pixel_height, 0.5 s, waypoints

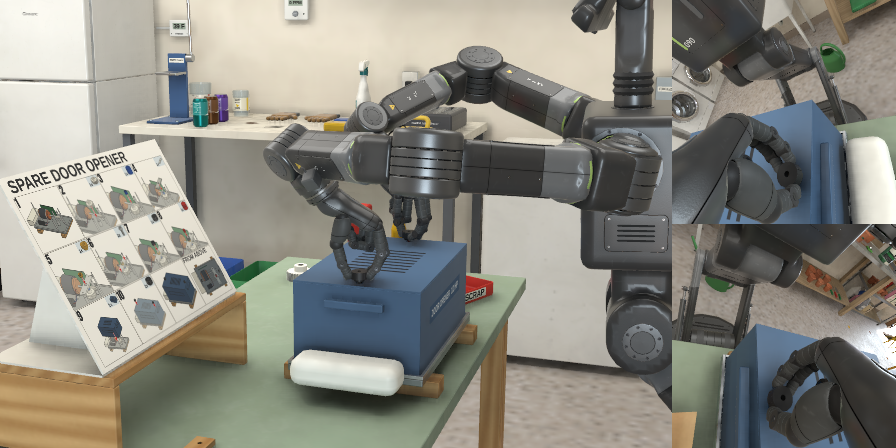R 136 429 1830, 0 100 0, 66 0 -75, 19, tips 16 31 124, 24 64 125, 5 65 125, -10 40 63, -21 39 57. L 36 428 1547, 0 100 0, -99 0 -14, 18, tips 15 -30 124, 24 -64 124, 6 -63 124, -10 -40 63, -21 -39 57. Base. Camera 630, 0 22 98, 100 0 0

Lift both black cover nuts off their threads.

R408231202501377500485t501524491i498488497m500488496r500500495l500501496 L358271202500370500485t503474491i498512497m500510496r500500495l500500496
